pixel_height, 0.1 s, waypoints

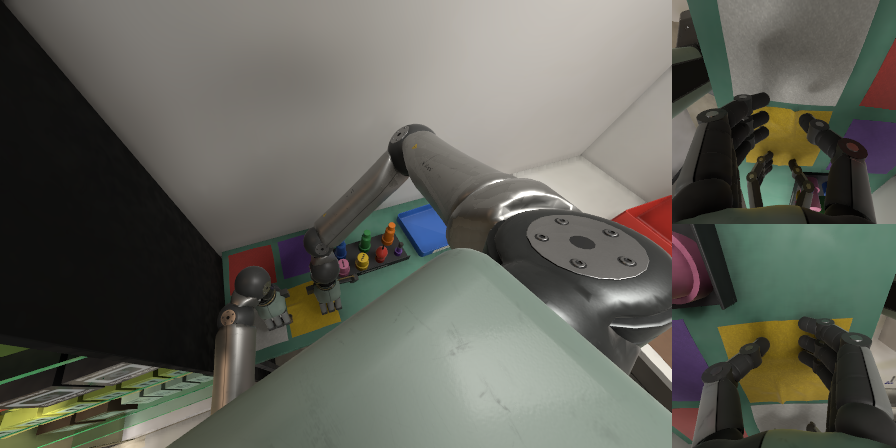R -32 788 258, 0 100 0, 31 0 -95, 33, tips 0 -26 145, 23 25 146, 0 25 146, -23 24 146. L -173 750 207, 7 100 2, -32 0 95, 34, tips 0 27 145, 23 -25 147, 0 -25 147, -23 -25 147. Base. Camera 806, 0 82 58, 100 0 0

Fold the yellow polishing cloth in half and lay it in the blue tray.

R326297017500501500485t500513496i500494499m500494499r500494499 L279310056500500500501t500500500i500500500m500499500r500499500 B500500500
